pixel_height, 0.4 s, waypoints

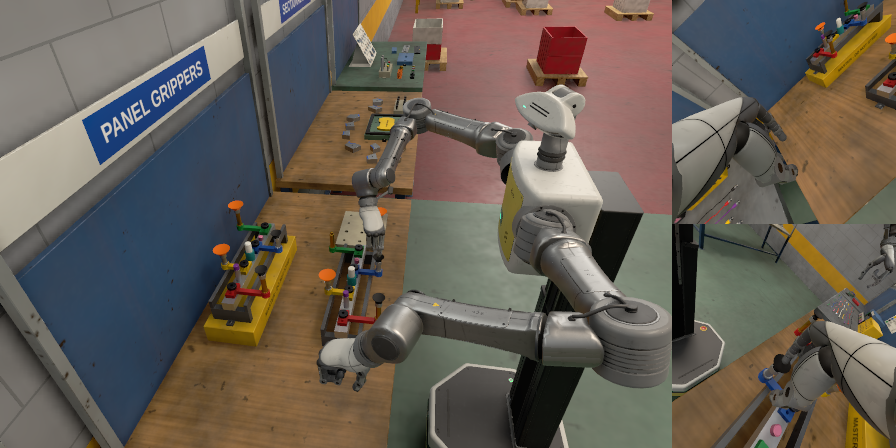R 92 956 1179, -1 100 -1, 14 -1 -99, 29, tips 13 19 134, 16 82 135, 7 47 80, -11 43 71. L -25 799 556, 0 100 0, 92 0 -38, 26, tips 14 -21 134, 16 -80 136, 7 -47 80, -11 -44 71. Base. Camera 1134, -3 58 81, 100 5 0

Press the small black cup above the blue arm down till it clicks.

R375250163502500500500t500499500i499500500m500500500r500500500 L342379333500500500501t500500500i499500500m500500500r500500500 B500500500
